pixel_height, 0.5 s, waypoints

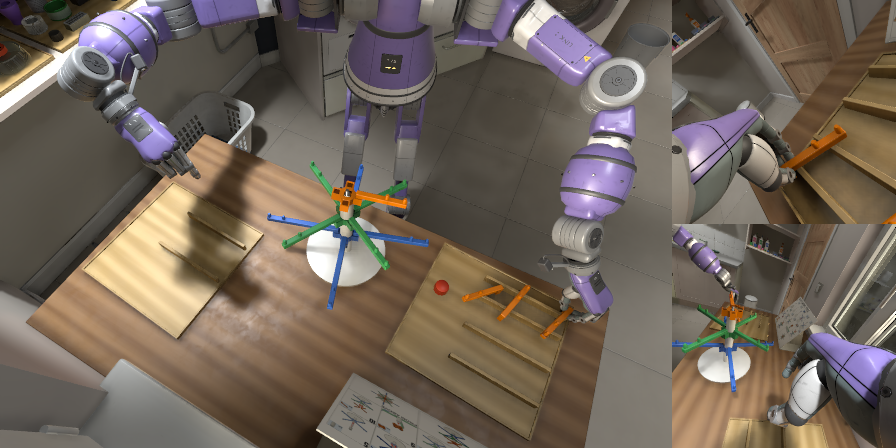R -303 602 497, 25 97 7, 63 -10 -77, 29, tips 15 16 125, 15 77 125, 6 43 74, -10 40 66. L 530 871 283, 1 100 -2, -60 2 80, 7, tips 15 -35 124, 23 -57 125, 6 -57 125, -10 -41 62. Base. Camera 918, -1 86 51, 100 1 0

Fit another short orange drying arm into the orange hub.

R187165316500500500501t500499500i500501500m500500500r500500500 L570309053500501500493t503474489i498513495m500512494r500499496 B500500500
